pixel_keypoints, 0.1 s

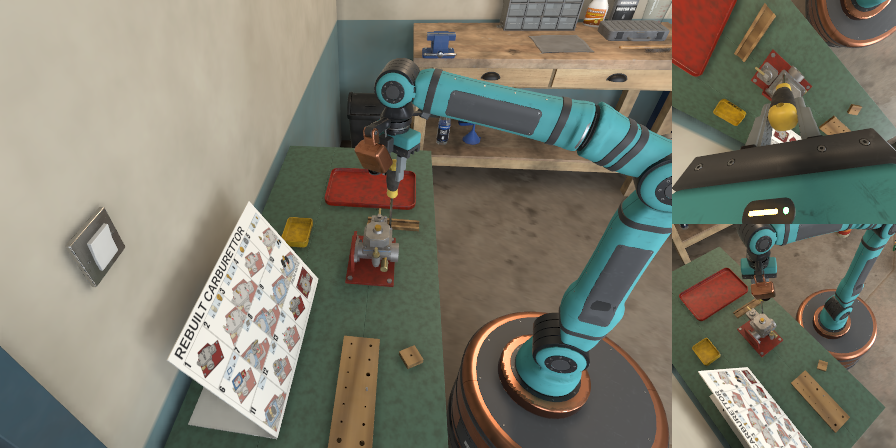R 138 -125 1011, 4 75 67, 72 44 -54, 31. Camera 871, -4 -75 -66

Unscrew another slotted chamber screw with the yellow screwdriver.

R558356499547421489565423509
